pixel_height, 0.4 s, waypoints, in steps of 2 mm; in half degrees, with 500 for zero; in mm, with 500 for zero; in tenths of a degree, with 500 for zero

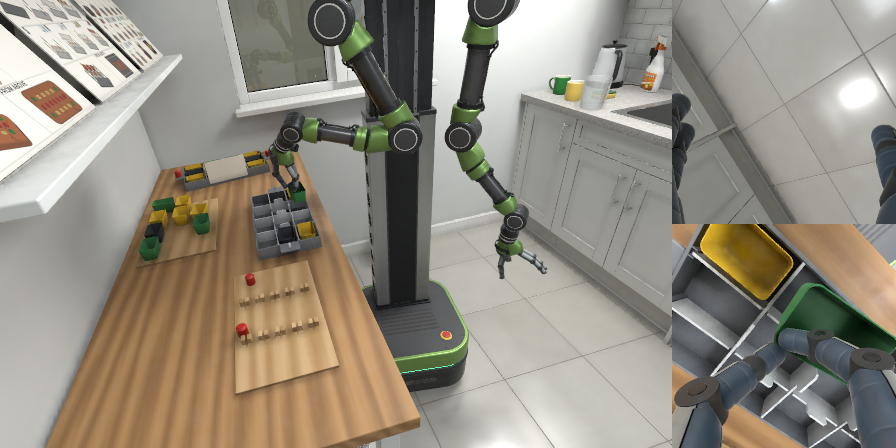R -233 562 1195, -2 100 7, 86 5 -51, 12, tips 0 -7 145, 12 5 143, -12 37 147. L 596 943 1072, 44 87 -24, -75 50 43, 126, tips 0 75 145, 12 -74 147, -12 -74 147. Base. Camera 1539, -5 53 85, 100 10 0

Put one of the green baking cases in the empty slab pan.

R287189479497502503488t500503499i500497499m500500500 L521271298
